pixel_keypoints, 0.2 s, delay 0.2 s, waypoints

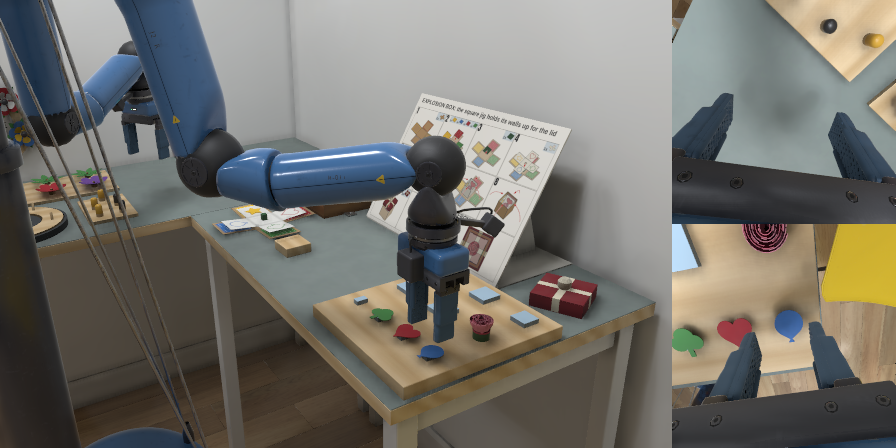R 130 135 881, 3 93 37, 49 31 -81, 48. L -458 -178 1566, 3 93 37, -86 -17 49, 94. Base. Camera 533, -3 -93 -37

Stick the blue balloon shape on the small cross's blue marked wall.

R597531498580634497610666497 L306317500 B500500500
